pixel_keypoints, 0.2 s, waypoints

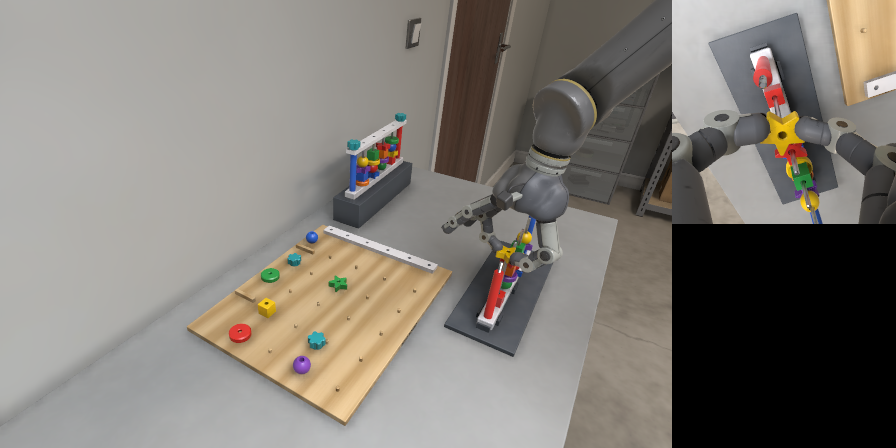R 304 57 783, -15 83 53, -58 -51 63, 20, tips 0 -24 158, 30 109 169, 0 19 161, -30 109 168. Base. Camera 595, 1 -85 -52

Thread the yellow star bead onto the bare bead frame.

R691466505671556511660544499t500502499i500500500m500497499r500500500 B500500500
